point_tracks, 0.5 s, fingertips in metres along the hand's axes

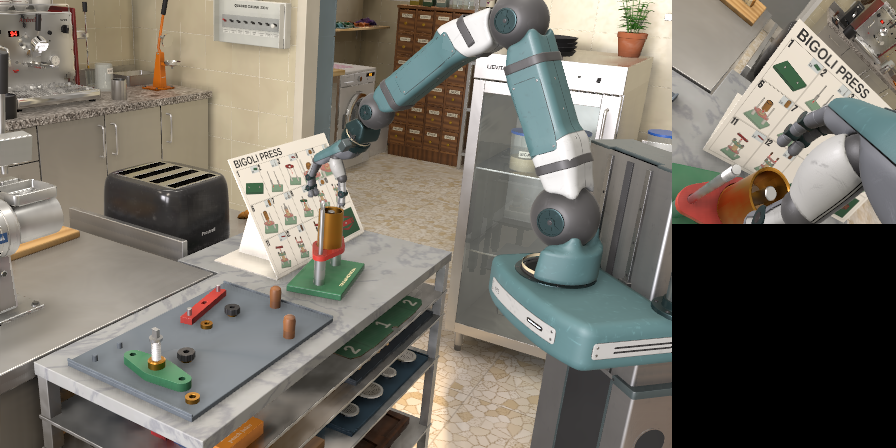R -20 -64 1565, -5 94 33, -73 -26 63, 71, tips 15 3 125, 23 89 126, 6 90 125. Base. Camera 670, 6 -94 -33
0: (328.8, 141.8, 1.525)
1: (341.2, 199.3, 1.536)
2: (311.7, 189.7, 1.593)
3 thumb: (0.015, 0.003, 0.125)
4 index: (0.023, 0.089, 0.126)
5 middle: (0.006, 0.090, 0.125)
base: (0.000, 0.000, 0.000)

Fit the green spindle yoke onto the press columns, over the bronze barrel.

0: (298.8, 160.0, 1.440)
1: (309.2, 218.2, 1.465)
2: (284.5, 212.0, 1.495)
3 thumb: (0.015, 0.016, 0.125)
4 index: (0.023, 0.074, 0.126)
5 middle: (0.006, 0.074, 0.125)
